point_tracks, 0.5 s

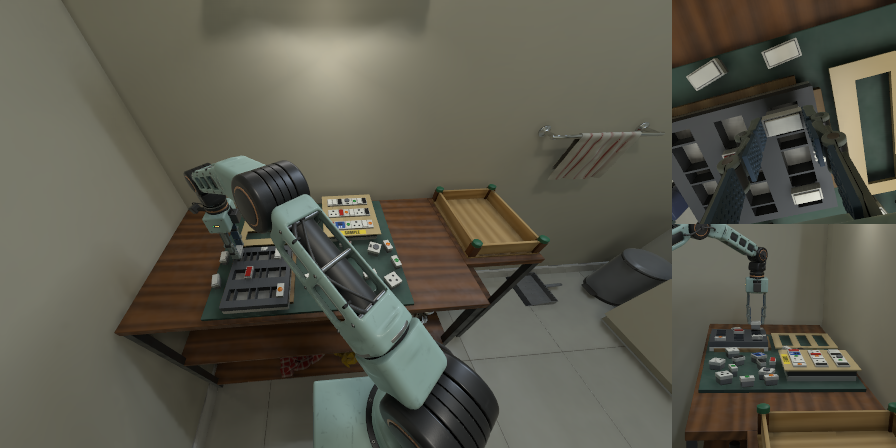R -345 82 779, 0 71 70, -8 -70 71, 43. Base. Camera 710, 0 -71 -70
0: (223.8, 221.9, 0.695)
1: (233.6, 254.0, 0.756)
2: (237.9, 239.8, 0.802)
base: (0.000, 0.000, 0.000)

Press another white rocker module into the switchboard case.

0: (227.8, 229.9, 0.721)
1: (237.3, 259.0, 0.786)
2: (240.6, 247.2, 0.824)
